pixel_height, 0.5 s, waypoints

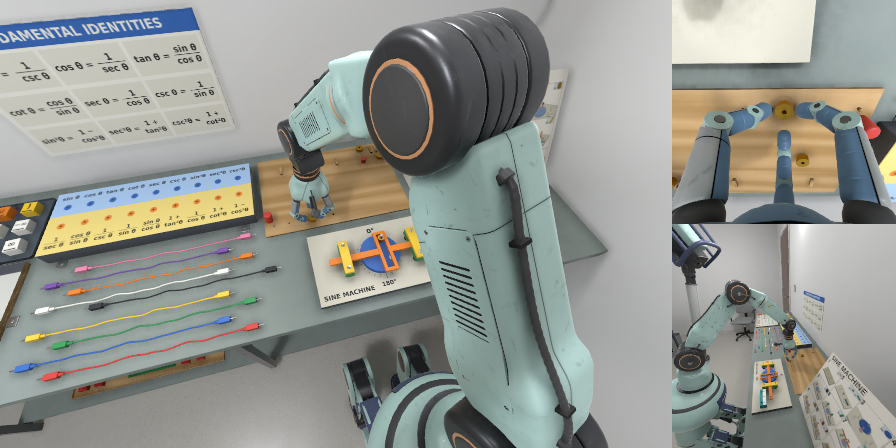R -65 591 426, 0 100 0, -96 0 29, 34, tips 0 -25 147, 21 12 147, -22 13 146. Base. Camera 635, 0 84 55, 100 0 0

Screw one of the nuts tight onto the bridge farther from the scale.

R311215023500500500487t500509500i494496500m505497500 B500500500
